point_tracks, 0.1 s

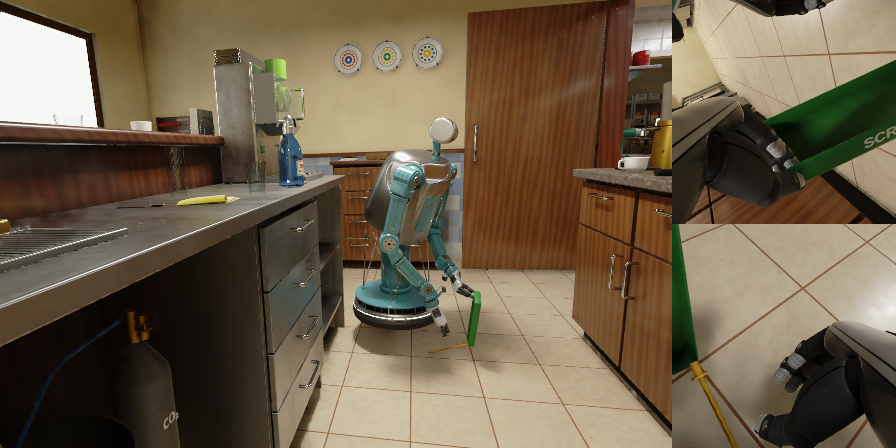R 511 501 1867, 32 73 61, 17 59 -79, 36, tips 15 22 124, 21 72 125, 4 72 125. L 664 339 1876, 86 48 -20, 41 -39 83, 0, tips 16 -40 124, 21 -53 125, 5 -53 124. Base. Camera 1026, -4 -98 -18
0: (438.4, 313.5, 1.794)
1: (440.1, 323.7, 1.889)
2: (444.7, 333.0, 1.845)
3: (0.015, 0.022, 0.124)
4: (0.021, 0.072, 0.125)
5: (0.004, 0.072, 0.125)
10: (450.7, 281.1, 1.900)
11: (473.9, 292.6, 1.885)
12: (473.4, 294.9, 1.868)
13: (0.016, -0.040, 0.124)
14: (0.021, -0.053, 0.125)
15: (0.005, -0.053, 0.124)
base: (0.000, 0.000, 0.000)

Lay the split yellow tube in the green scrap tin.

0: (437.7, 314.3, 1.797)
1: (440.0, 324.2, 1.892)
2: (444.3, 333.6, 1.848)
3: (0.015, 0.021, 0.124)
5: (0.004, 0.073, 0.125)
10: (450.3, 280.0, 1.898)
11: (473.5, 291.7, 1.881)
12: (473.0, 293.9, 1.864)
13: (0.017, -0.055, 0.118)
14: (0.020, -0.046, 0.122)
15: (0.005, -0.045, 0.120)
